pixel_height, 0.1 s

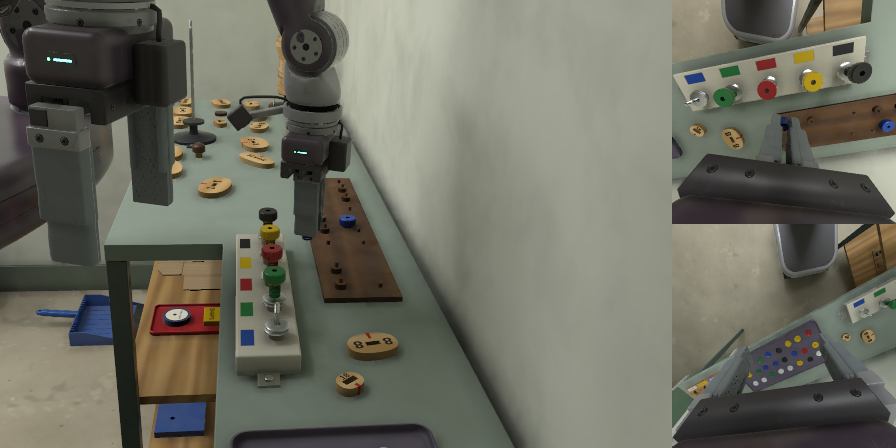R -136 178 422, 0 100 0, 20 0 98, 94. L -17 337 796, 0 100 1, 23 -1 97, 12. Base. Camera 442, 2 39 92, 100 -5 0

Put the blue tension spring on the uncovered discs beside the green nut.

R117212264500500500500 L297238108499486500497 B500500500
